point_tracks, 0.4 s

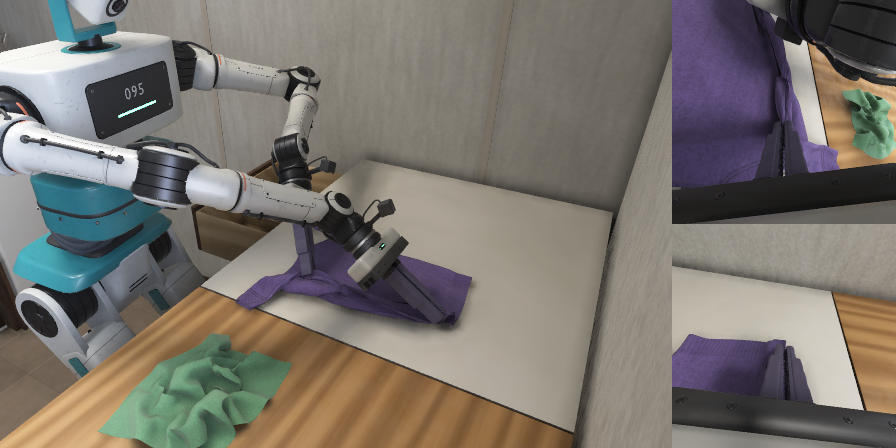R 178 159 891, 71 70 -6, -50 44 -75, 4. L -55 92 1002, 16 96 -22, -40 -14 -91, 4. Base. Camera 1417, -1 -86 -51
0: (386.4, 265.0, 0.899)
1: (437.1, 308.5, 0.900)
2: (432.5, 316.2, 0.882)
10: (299.2, 211.4, 1.028)
11: (305.1, 268.4, 0.991)
12: (310.4, 269.1, 1.013)
base: (0.000, 0.000, 0.000)

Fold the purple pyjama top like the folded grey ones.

0: (386.4, 265.7, 0.900)
1: (436.6, 309.8, 0.901)
2: (432.7, 316.3, 0.886)
10: (298.6, 212.1, 1.027)
11: (304.5, 269.3, 0.991)
12: (309.6, 269.9, 1.011)
